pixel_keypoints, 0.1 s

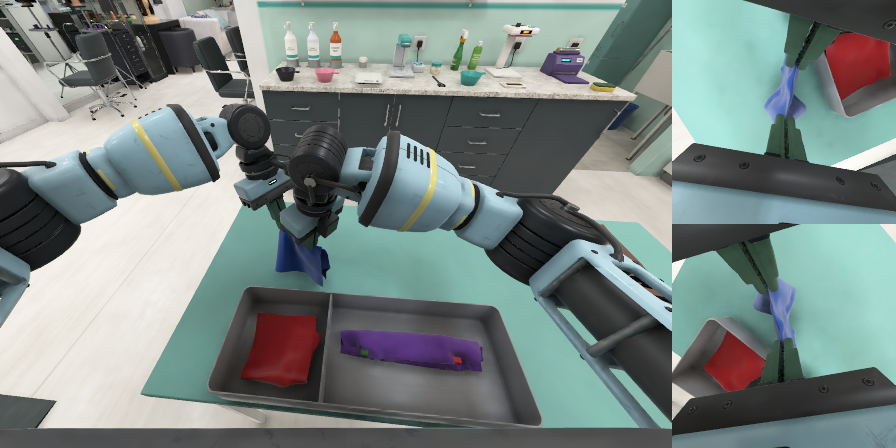R -53 36 491, -14 59 79, 66 -54 52, 4. L -116 -2 529, 19 79 58, -67 54 -52, 2. Base. Head 0 46. Camera 1347, 0 -70 -72

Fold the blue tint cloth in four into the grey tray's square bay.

R479468504470531499478520502 L422429482440508484449496494
